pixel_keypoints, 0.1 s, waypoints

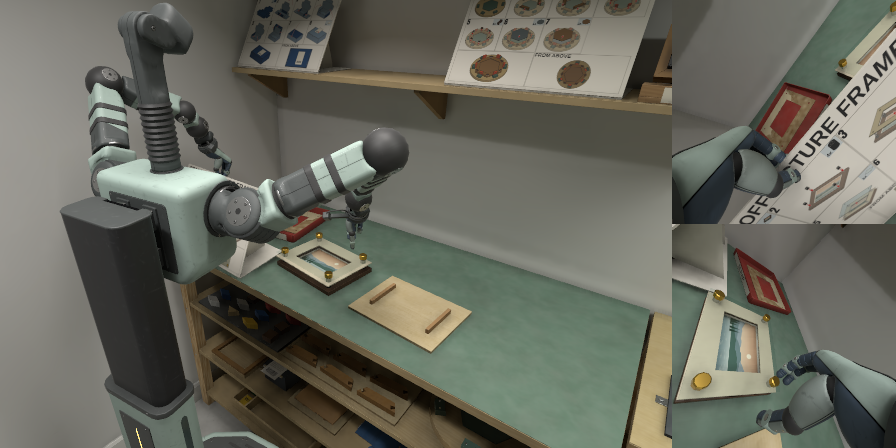R 47 49 1242, 1 90 44, 0 -44 90, 44, tips 12 11 105, 20 68 106, 5 68 105, -8 34 56. L -399 -154 1461, -14 95 29, -63 14 -76, 0, tips 12 -32 104, 17 -41 105, 4 -42 105, -10 -43 102. Base. Camera 1617, -1 -90 -43

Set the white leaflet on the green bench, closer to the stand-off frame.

R515467500515532496515514503t500500500i500501500m500500500r500500499 L392384509386435506393434512t504474487i499518491m500504498r500502498 B500500500
